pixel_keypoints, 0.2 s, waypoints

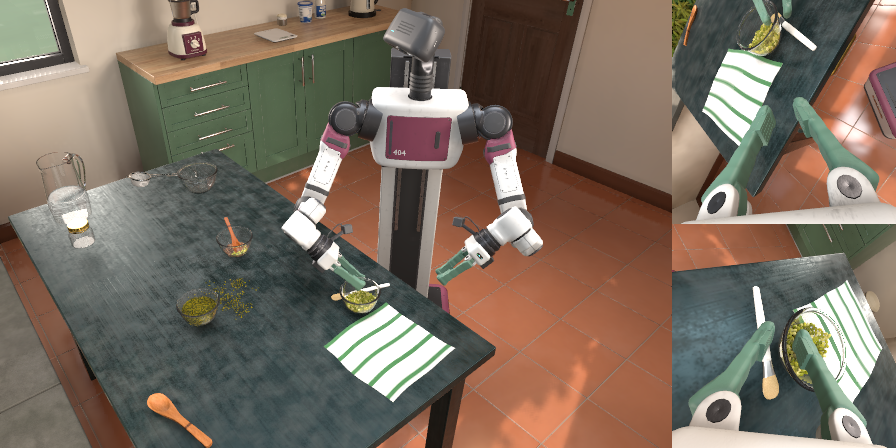R 58 148 1397, 74 65 17, -5 31 -95, 25. L 271 128 1351, -73 62 28, 10 -30 95, 25. Camera 963, -1 -82 -57

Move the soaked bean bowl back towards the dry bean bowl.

R487539500521581492521585509 L644531500
